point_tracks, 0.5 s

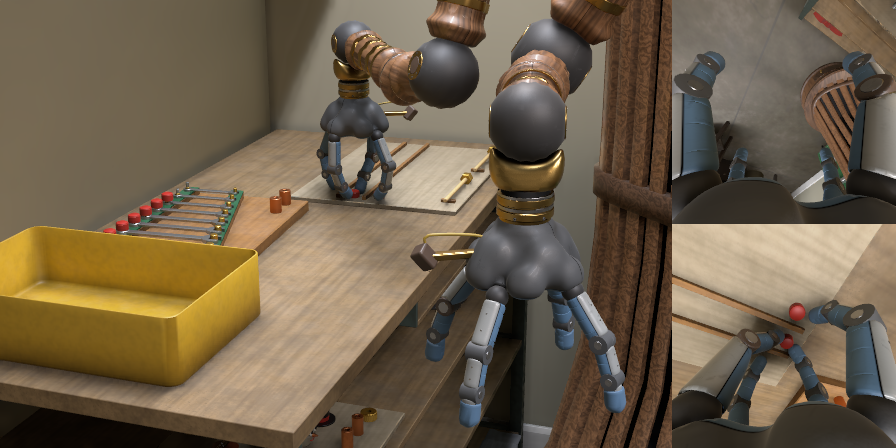R 38 -74 2192, 2 95 32, -68 25 -70, 16, tips 0 -13 180, 59 0 179, 0 23 181, -55 0 179. L 203 163 1233, 3 95 32, -80 -17 57, 195, tips 0 110 179, 110 0 179, 0 -110 179, -110 0 179. Base. Camera 653, -2 -95 -32
0: (353.4, 125.4, 2.154)
1: (360.5, 183.0, 2.205)
2: (348.2, 187.1, 2.179)
3: (0.000, -0.013, 0.180)
4: (0.059, 0.000, 0.179)
5: (0.000, 0.023, 0.181)
6: (-0.055, 0.000, 0.179)
10: (522.4, 268.9, 1.194)
11: (436.0, 347.5, 1.294)
12: (611.5, 395.7, 1.171)
13: (0.000, 0.110, 0.179)
14: (0.110, 0.000, 0.179)
15: (0.000, -0.110, 0.179)
16: (-0.110, 0.000, 0.179)
base: (0.000, 0.000, 0.000)

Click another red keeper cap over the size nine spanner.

0: (367.1, 118.6, 2.142)
1: (371.8, 177.7, 2.186)
2: (363.8, 179.9, 2.173)
3: (0.000, -0.005, 0.176)
5: (0.001, 0.017, 0.179)
10: (522.1, 268.8, 1.194)
11: (435.8, 347.5, 1.294)
12: (611.3, 395.6, 1.171)
